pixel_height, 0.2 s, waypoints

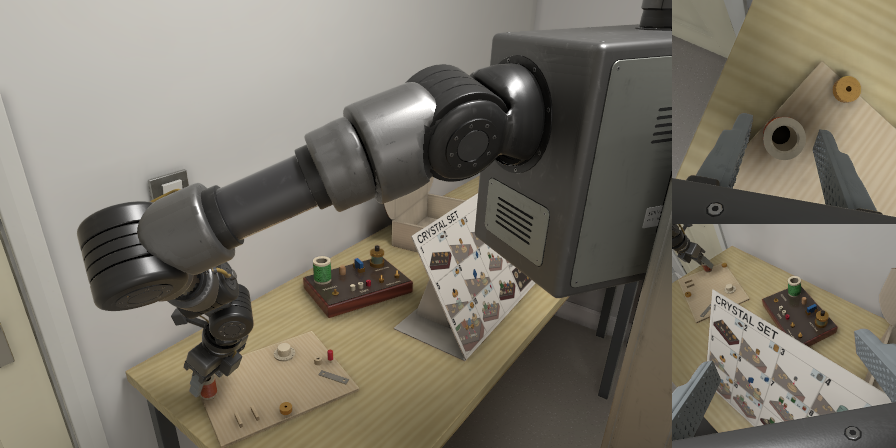R 402 308 1074, -84 54 1, -8 -14 99, 110. L -268 664 747, -37 90 23, 53 0 85, 51. Base. Camera 709, -1 42 91, 100 3 0

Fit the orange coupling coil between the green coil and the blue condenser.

R522141401 L207380042500500500476 B500500500
